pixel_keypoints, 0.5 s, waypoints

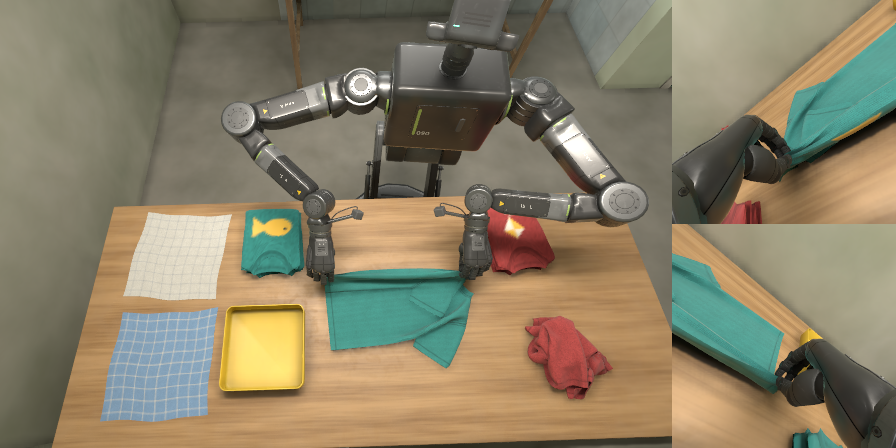R -24 146 1046, 1 59 81, 3 81 -59, 0, tips 17 48 121, 22 61 126, 4 56 125, -12 52 122, -27 54 109. L 366 132 1048, 1 59 81, -3 -81 59, 0, tips 15 -46 122, 18 -60 125, 5 -57 125, -13 -53 122, -28 -56 109. Base. Camera 1074, -1 -42 -91

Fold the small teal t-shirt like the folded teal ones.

R490529534491557531491566531t503524486i498479492m500492496r500500500l500501500 L631522534619549534621561529t504476487i502519493m500507497r500500500l500499500
